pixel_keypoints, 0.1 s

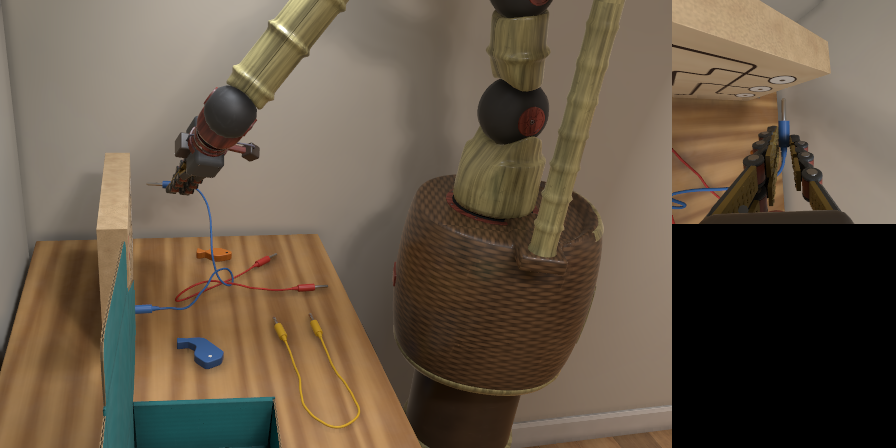R -297 -81 1290, -47 35 81, -9 -93 35, 14. Camera 734, 10 -89 -44

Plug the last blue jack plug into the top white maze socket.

R358400508338446509338432505
